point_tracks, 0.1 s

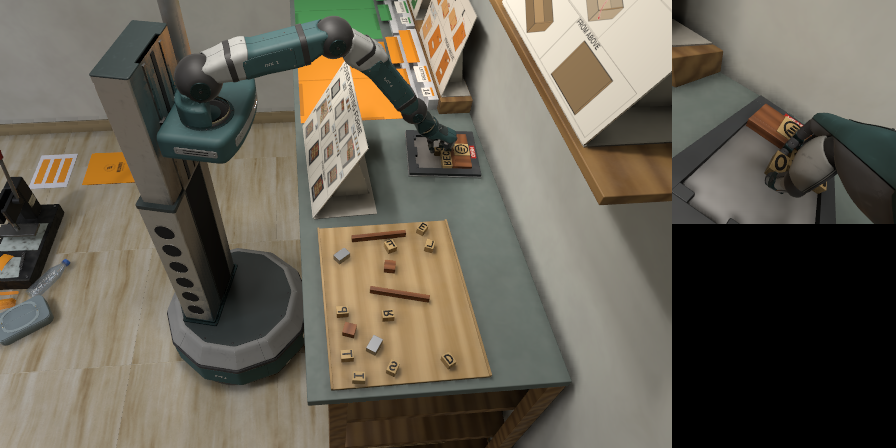R 338 -241 1682, -1 47 88, 100 3 -1, 15, tips 16 25 124, 16 66 125, 6 45 63. Base. Camera 1172, 0 -63 -77
0: (445.9, 125.9, 1.576)
1: (433.2, 149.0, 1.683)
2: (443.9, 149.3, 1.682)
3: (0.016, 0.025, 0.124)
4: (0.016, 0.066, 0.125)
5: (0.006, 0.045, 0.063)
base: (0.000, 0.000, 0.000)

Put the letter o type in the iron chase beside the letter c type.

0: (446.0, 126.2, 1.577)
1: (432.6, 149.2, 1.683)
2: (444.4, 149.6, 1.683)
3: (0.016, 0.022, 0.124)
4: (0.016, 0.069, 0.125)
5: (0.006, 0.045, 0.064)
